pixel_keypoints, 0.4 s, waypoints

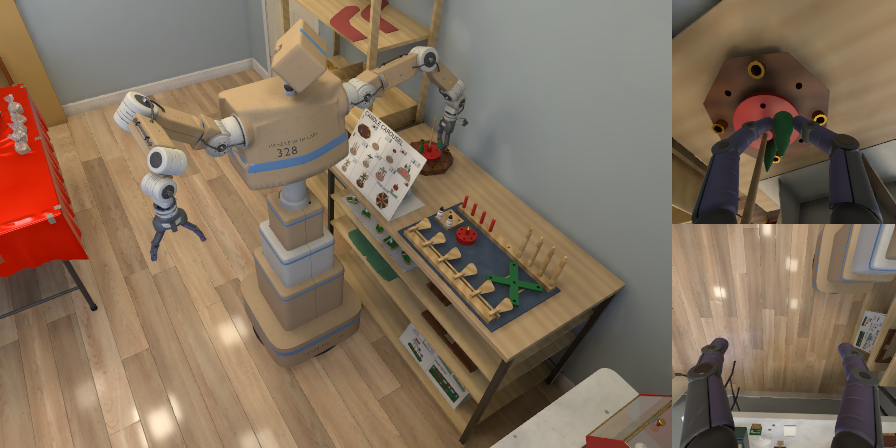R -460 68 1415, -2 69 72, 85 -36 37, 126, tips 0 -74 146, 0 74 147. L 473 -355 2179, -11 69 71, 12 72 -68, 20, tips 0 17 146, 0 -19 146. Base. Camera 1417, 2 -70 -72

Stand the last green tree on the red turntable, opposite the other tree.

R334490500319547500367519500 L608347514601382517601377512t500484493i500523491 B500500500
